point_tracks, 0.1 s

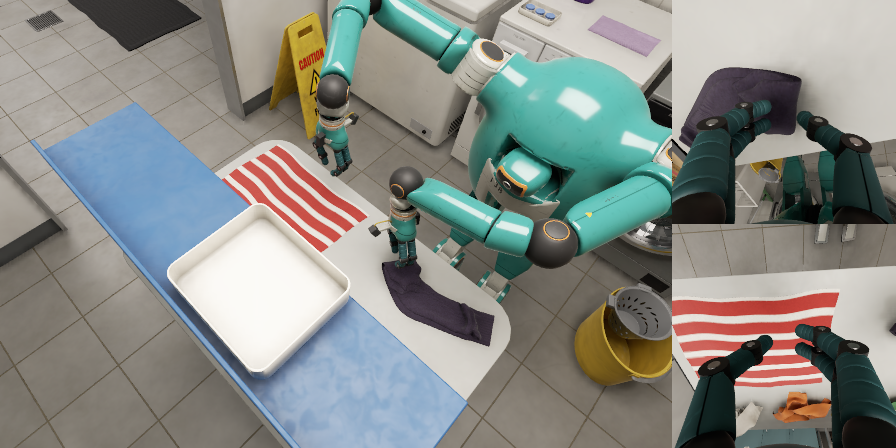R -13 -155 1104, -3 55 83, 71 59 -37, 24, tips 0 -21 145, 12 20 147, -12 20 147. L 159 78 1066, 4 71 71, -30 -66 68, 28, tips 0 23 145, 12 -22 147, -12 -22 147. Base. Camera 1809, 2 -55 -83
0: (330.9, 129.9, 1.004)
1: (324.1, 159.1, 1.112)
2: (336.1, 168.3, 1.096)
3: (0.000, -0.021, 0.145)
4: (0.012, 0.020, 0.147)
5: (-0.012, 0.020, 0.147)
10: (401.3, 220.1, 0.982)
11: (394.1, 247.2, 1.083)
12: (401.8, 260.8, 1.050)
13: (0.000, 0.023, 0.145)
14: (0.012, -0.022, 0.147)
15: (-0.012, -0.022, 0.147)
base: (0.000, 0.000, 0.000)

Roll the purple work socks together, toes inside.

0: (330.8, 130.0, 1.004)
1: (324.0, 159.1, 1.112)
2: (336.0, 168.3, 1.096)
3: (0.000, -0.021, 0.146)
10: (400.0, 217.4, 0.990)
11: (393.3, 245.6, 1.089)
12: (400.8, 258.8, 1.056)
14: (0.012, -0.021, 0.146)
